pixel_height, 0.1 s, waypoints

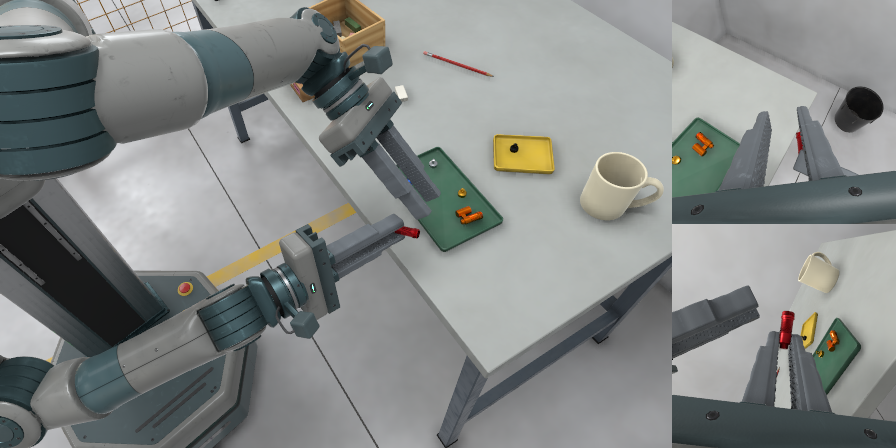R 33 620 416, 83 9 54, 8 96 -27, 12. L 75 568 428, 57 70 -44, -43 -20 -88, 30. Camera 771, -7 82 57, 100 8 0

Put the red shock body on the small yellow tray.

R393228151500500500488 L416211197499502500500
